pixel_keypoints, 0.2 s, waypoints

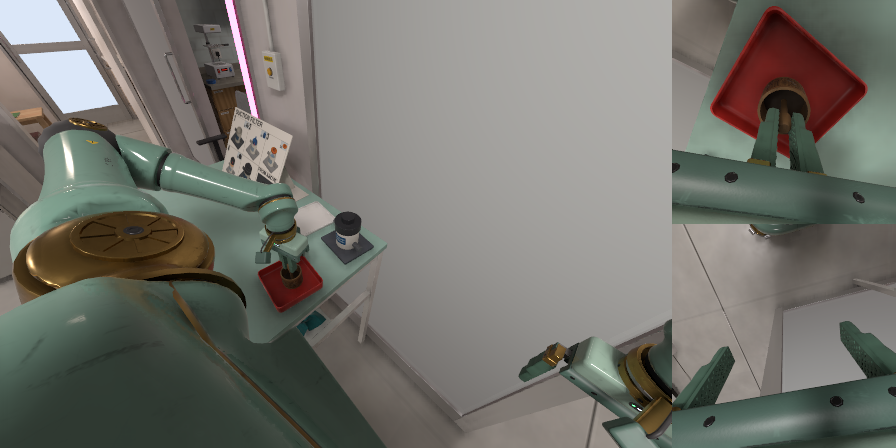R 336 261 325, 0 73 68, -66 -51 55, 110. L -124 111 620, 0 73 68, -86 -35 37, 13. Base. Head 49 43. Camera 579, 0 -73 -68

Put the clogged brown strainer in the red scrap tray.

R817745500 L446513500443553512464569489 B500500500
